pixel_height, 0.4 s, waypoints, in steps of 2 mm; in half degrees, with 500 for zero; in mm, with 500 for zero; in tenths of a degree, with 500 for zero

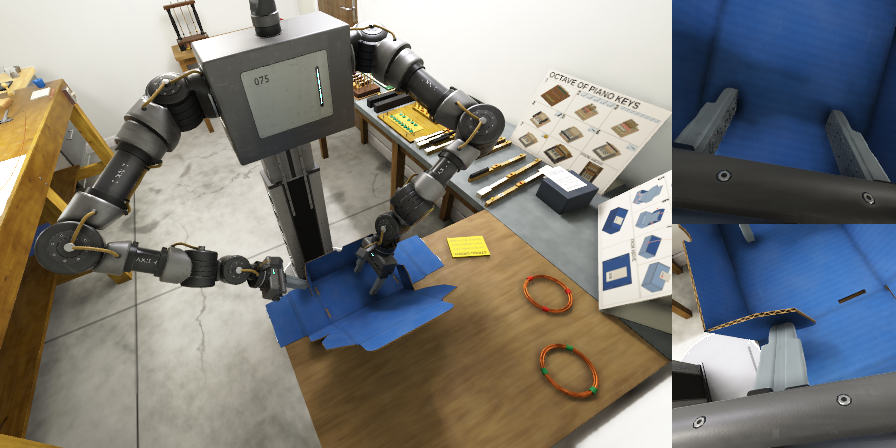R -171 757 484, 72 68 17, 23 0 -97, 0. L 9 794 513, -38 90 -20, -46 0 89, 79. Base. Camera 1632, -7 73 68, 99 10 0

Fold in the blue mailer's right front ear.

R322274431494477516500 L364279412501500499501 B500500500
